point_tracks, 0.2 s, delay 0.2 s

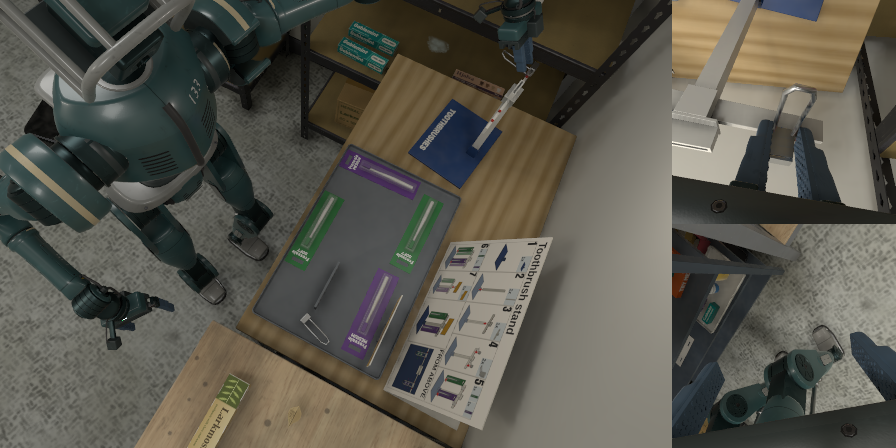R -487 244 1206, 26 35 90, -90 44 9, 110. L 445 -380 1083, 38 62 69, 62 -72 31, 21. Base. Camera 2002, 7 -34 -94
0: (117.9, 307.8, 1.098)
1: (170.7, 305.6, 1.200)
2: (128.2, 326.3, 1.212)
10: (518.3, 14.3, 1.000)
11: (527.9, 56.4, 1.089)
12: (519.4, 67.0, 1.077)
base: (0.000, 0.000, 0.000)

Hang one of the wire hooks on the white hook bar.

0: (118.0, 307.8, 1.098)
1: (170.8, 305.7, 1.200)
2: (128.2, 326.3, 1.212)
10: (516.2, 17.9, 1.010)
11: (523.8, 62.0, 1.096)
12: (519.6, 67.2, 1.090)
